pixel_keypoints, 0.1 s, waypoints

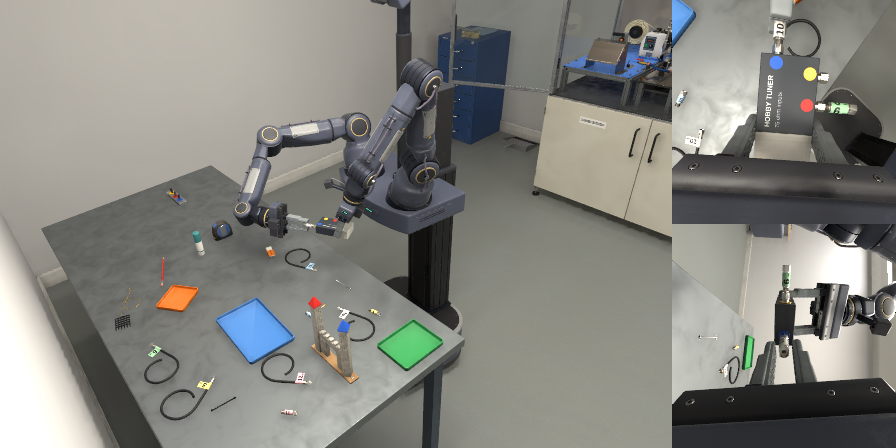R -103 3 1635, 94 17 -31, 2 -89 -45, 19. L 16 14 1607, -28 73 62, 35 -53 77, 60. Base. Camera 1070, -8 -83 -55

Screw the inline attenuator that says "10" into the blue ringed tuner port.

R436491500466509493469492508 L515463500507496498501514502 B499500500
